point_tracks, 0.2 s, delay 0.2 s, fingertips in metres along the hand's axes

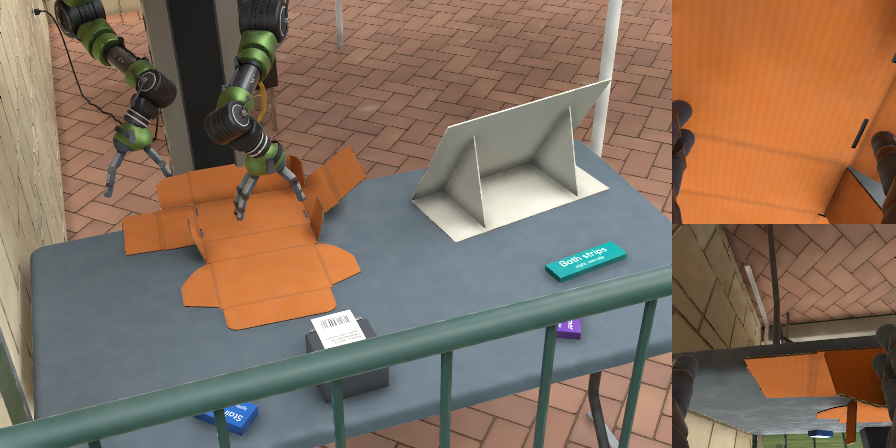R -463 -88 2100, 14 99 6, 97 -14 18, 126, tips 0 -75 146, 12 74 146, -12 74 147. L -148 -46 2003, 5 82 57, 92 -25 28, 126, tips 0 75 145, 12 -74 146, -12 -74 146. Base. Camera 1876, -5 -82 -57
0: (131.5, 135.3, 2.092)
1: (107.6, 190.1, 2.086)
2: (170.2, 181.6, 2.113)
3 thumb: (0.000, -0.075, 0.146)
4 index: (0.012, 0.074, 0.146)
5 middle: (-0.012, 0.074, 0.147)
10: (263.9, 156.6, 1.935)
11: (299.5, 194.8, 2.023)
12: (238.1, 210.8, 1.982)
13 thumb: (0.000, 0.075, 0.145)
14 index: (0.012, -0.074, 0.146)
15 middle: (-0.012, -0.074, 0.146)
base: (0.000, 0.000, 0.000)

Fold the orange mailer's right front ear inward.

0: (128.7, 144.4, 2.066)
1: (104.9, 200.0, 2.067)
2: (168.1, 191.0, 2.094)
3 thumb: (0.000, -0.074, 0.146)
5 middle: (-0.012, 0.073, 0.147)
10: (264.2, 171.7, 1.957)
11: (299.3, 208.7, 2.045)
12: (238.6, 224.9, 2.004)
13 thumb: (0.000, 0.075, 0.146)
15 middle: (-0.012, -0.074, 0.147)
